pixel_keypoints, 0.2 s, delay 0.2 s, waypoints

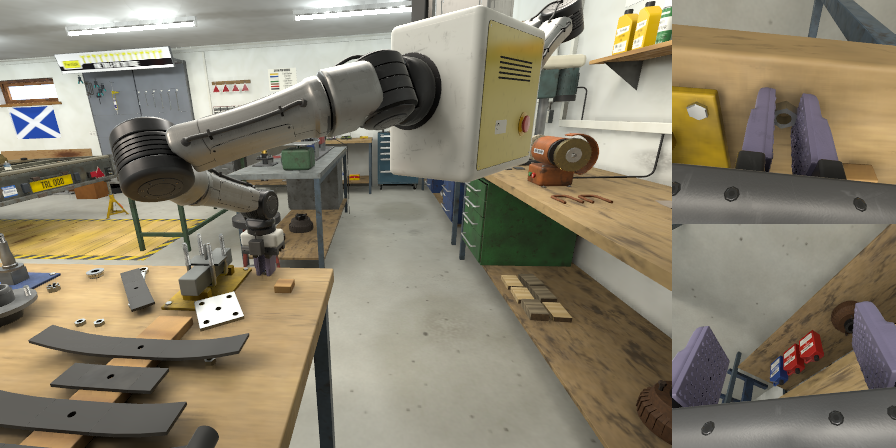R 383 -343 1180, 4 95 30, 72 -24 65, 94. L -181 116 876, 4 95 30, 98 3 -21, 16. Base. Camera 383, -4 -95 -30

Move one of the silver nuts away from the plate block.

R610297500 L425500499438566499421565501 B500500500
